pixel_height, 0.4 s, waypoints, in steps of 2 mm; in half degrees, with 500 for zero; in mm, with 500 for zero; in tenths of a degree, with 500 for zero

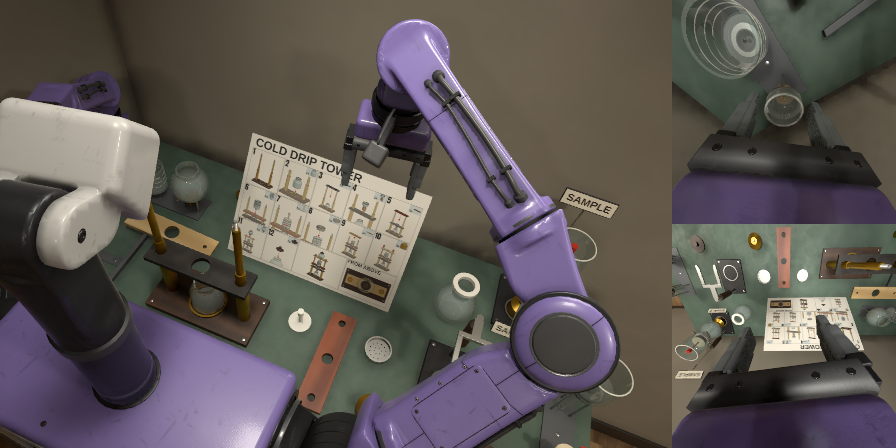R 120 525 482, 0 100 0, -98 0 20, 86. L -448 941 876, 0 100 0, -92 0 -40, 67. Base. Camera 1729, 8 79 60, 99 -11 0

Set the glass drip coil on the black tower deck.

L119157395500500500470 B500500500
